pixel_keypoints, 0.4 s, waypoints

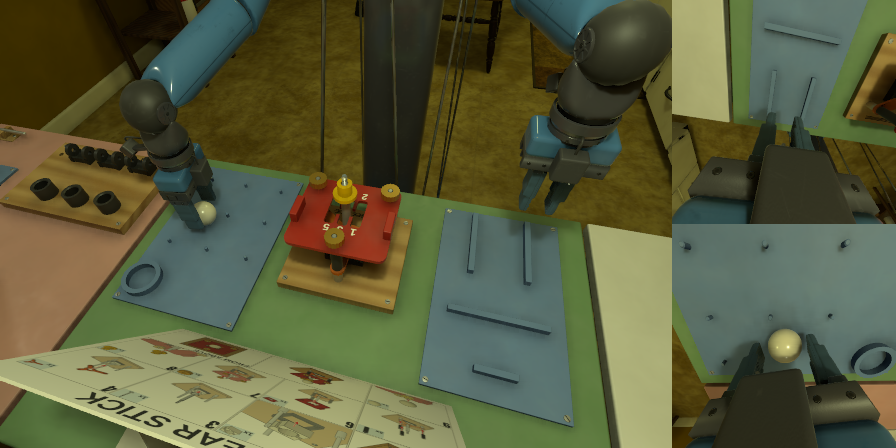R -258 -29 717, 6 63 78, -11 78 -62, 62. L 289 -34 537, 5 63 78, -96 -19 22, 24. Base. Camera 558, -6 -63 -77

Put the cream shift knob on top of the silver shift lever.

R345415517372467505363500526 L736361500
